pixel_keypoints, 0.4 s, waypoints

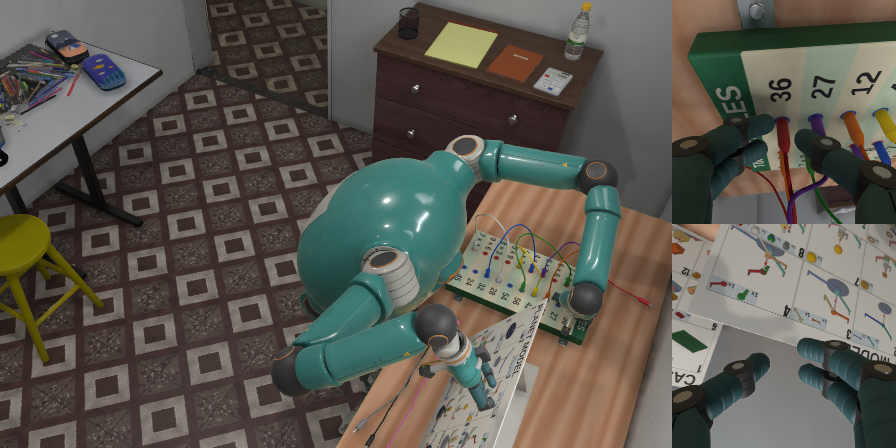R 283 315 1244, 50 63 60, -1 -68 73, 21, tips 0 -20 145, 12 18 146, -12 19 147. L 604 216 1699, 20 21 96, -83 -47 28, 18, tips 0 17 145, 12 -15 146, -12 -20 147. Base. Camera 2193, 0 -69 -72

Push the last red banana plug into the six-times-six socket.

R624701500651761502647737498t500501500i500500500m500500500 L746610426729615431748630428t500503501i500497501m500501500
